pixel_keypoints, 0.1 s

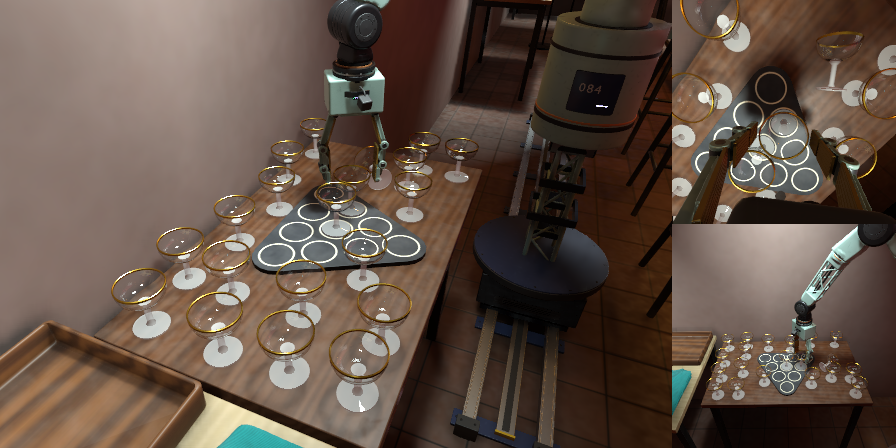R 39 -121 1109, 1 82 57, 99 -9 12, 104. Base. Camera 647, 0 -82 -57

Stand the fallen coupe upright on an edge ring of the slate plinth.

R516354500488427499541421500 B500500500
